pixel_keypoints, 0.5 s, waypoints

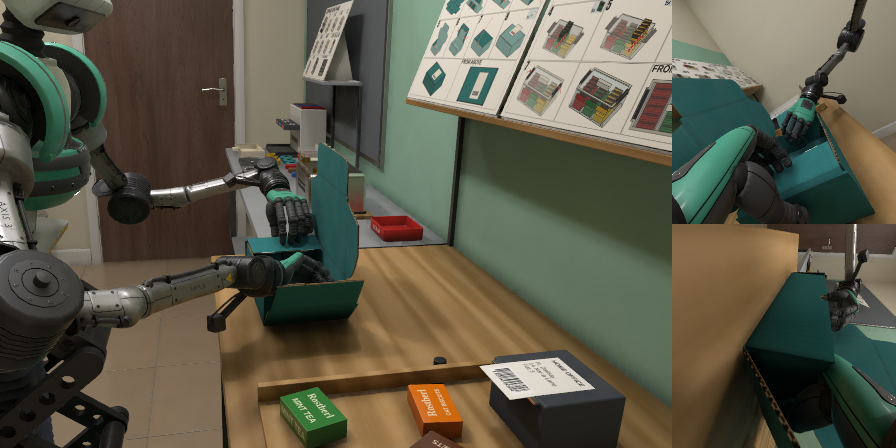R -28 143 1039, 77 50 40, -22 -37 90, 0, tips 12 41 122, 19 53 125, 4 53 125, -12 55 121, -30 50 109. L -112 35 1211, 11 95 -28, -35 30 88, 49, tips 16 -1 125, 21 -64 125, 4 -65 126, -12 -65 121, -27 -67 109. Base. Camera 459, 3 -96 -28

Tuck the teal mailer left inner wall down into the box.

R430579502486629501483620501t507525489i500484493m500492496r500499500l504500500 L443445500443530497451517502t500496500i500501500m500505498r500501500l500502499 B500500500
